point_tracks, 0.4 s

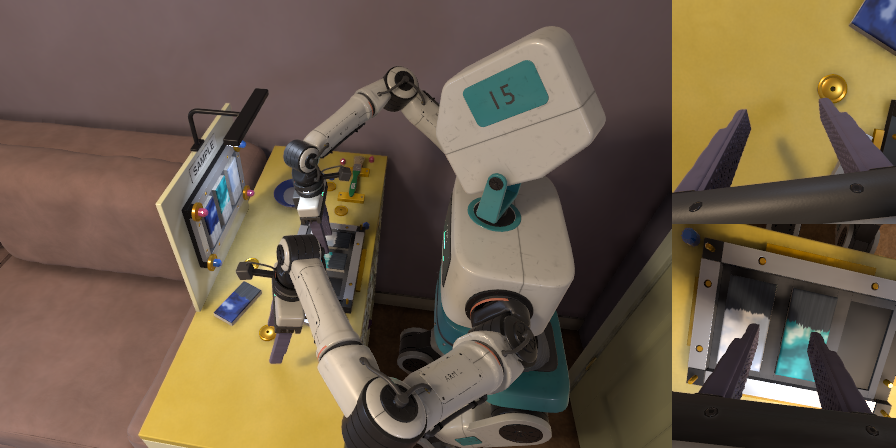R -27 41 1134, 18 72 67, -11 69 -71, 53. L -124 235 913, -24 72 65, -15 -69 71, 75. Base. Camera 884, 0 -72 -69
0: (314.3, 203.6, 1.054)
1: (326.0, 228.9, 1.160)
2: (322.5, 249.6, 1.108)
10: (284.4, 302.5, 0.836)
11: (273.2, 318.5, 0.947)
12: (275.6, 359.1, 0.880)
base: (0.000, 0.000, 0.000)

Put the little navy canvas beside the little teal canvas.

0: (327.9, 179.4, 1.114)
1: (330.8, 205.1, 1.224)
2: (334.1, 223.6, 1.172)
10: (294.7, 267.7, 0.904)
11: (276.0, 293.8, 1.002)
12: (297.7, 323.8, 0.945)
